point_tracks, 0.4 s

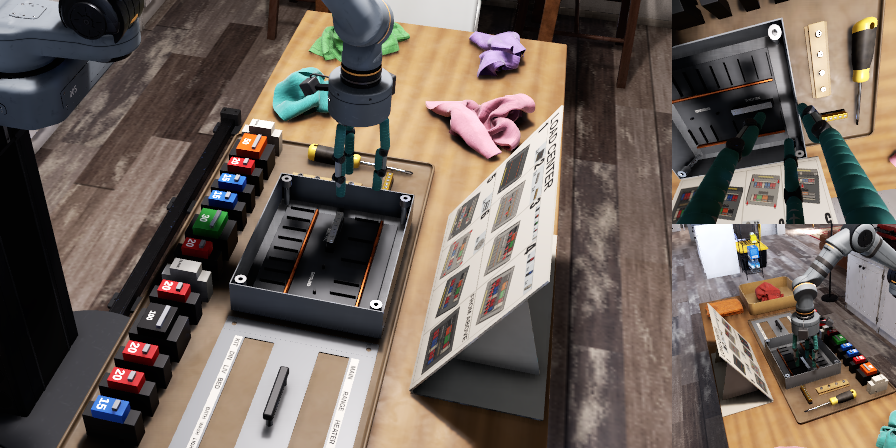R 33 -76 1473, -2 76 65, -30 -63 72, 58. Base. Camera 1837, 3 -76 -65
0: (357.7, 119.0, 1.395)
1: (362.1, 192.0, 1.445)
2: (347.6, 164.8, 1.501)
base: (0.000, 0.000, 0.000)

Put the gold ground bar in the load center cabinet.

0: (383.6, 97.7, 1.448)
1: (389.3, 172.4, 1.490)
2: (370.5, 140.2, 1.561)
